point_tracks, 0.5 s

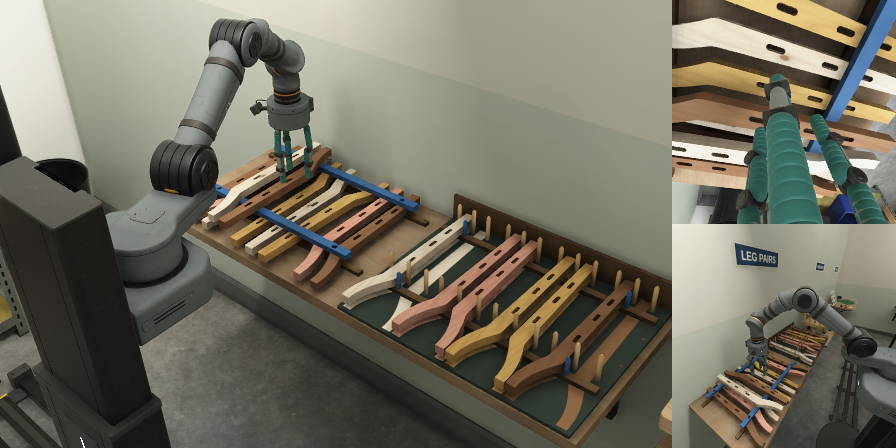R -106 -130 2005, 4 83 56, 31 53 -79, 57. Base. Camera 1159, -5 -82 -57
0: (289.0, 127.6, 1.937)
1: (288.4, 163.4, 2.035)
2: (296.7, 178.1, 1.974)
base: (0.000, 0.000, 0.000)

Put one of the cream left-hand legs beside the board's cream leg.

0: (259.5, 116.1, 1.996)
1: (253.5, 153.6, 2.086)
2: (274.4, 162.9, 2.042)
